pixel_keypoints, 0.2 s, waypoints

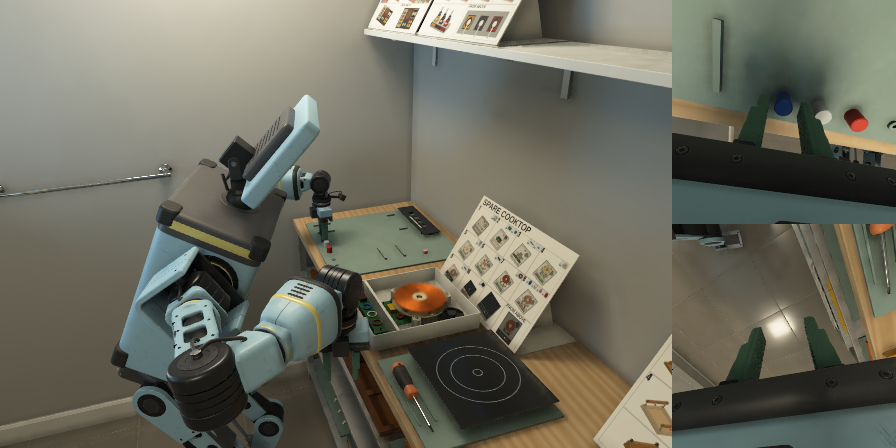R 12 304 1027, 3 90 43, 100 -4 0, 44. L -46 39 1881, 4 91 41, 28 39 -88, 32. Base. Camera 855, -4 -91 -42

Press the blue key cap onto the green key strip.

R503649500489721500520719500 L485473502489521502485513502
